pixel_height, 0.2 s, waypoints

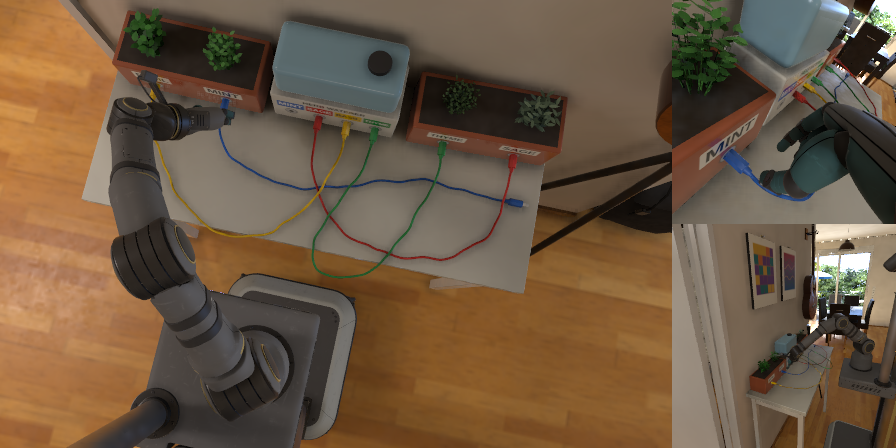R -217 1044 363, 2 94 34, 100 0 -5, 15, tips 12 20 104, 13 59 105, 6 36 59. Base. Camera 1138, 2 99 14, 100 -2 0

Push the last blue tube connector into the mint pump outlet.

R219121100487482500501t500500500i500500500m499501503 B500500500
